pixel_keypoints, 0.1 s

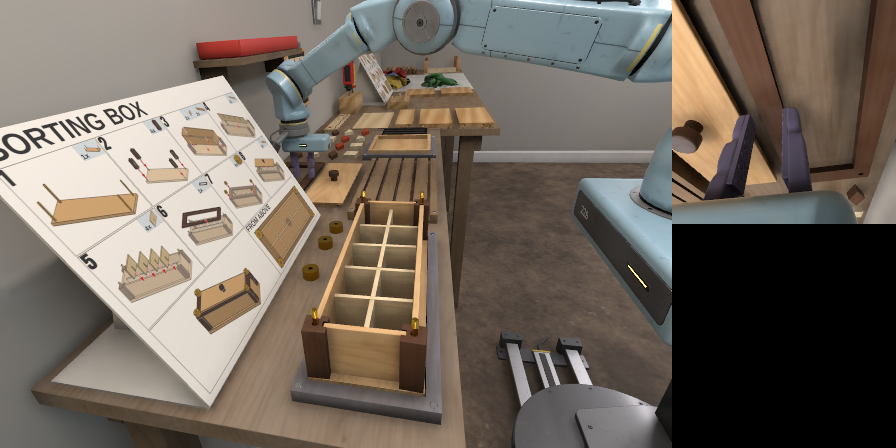R -87 -122 871, 6 89 45, -97 -5 23, 25. Base. Camera 297, -7 -89 -46

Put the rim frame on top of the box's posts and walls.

R456350504471427504453426504
